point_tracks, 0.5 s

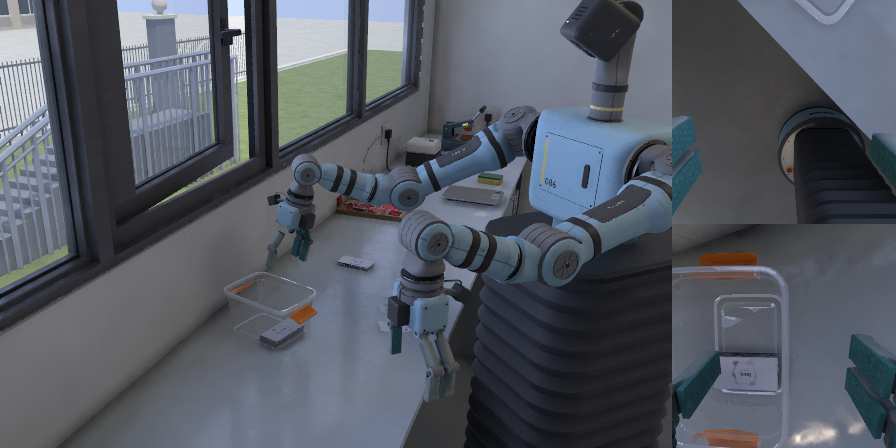R -122 83 1554, -24 89 38, 59 -17 78, 93. L 123 232 998, -2 94 35, -40 -33 85, 120. Camera 792, 2 -93 -35
0: (294.8, 212.8, 1.508)
1: (268.3, 262.9, 1.509)
2: (299.2, 252.7, 1.598)
10: (419.2, 303.8, 0.955)
11: (392.7, 350.4, 1.057)
12: (438.9, 398.3, 0.938)

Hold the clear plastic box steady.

0: (291.6, 239.7, 1.527)
1: (270.7, 286.9, 1.544)
2: (290.7, 279.5, 1.602)
10: (419.0, 303.8, 0.955)
11: (392.5, 350.3, 1.057)
12: (438.8, 398.3, 0.938)
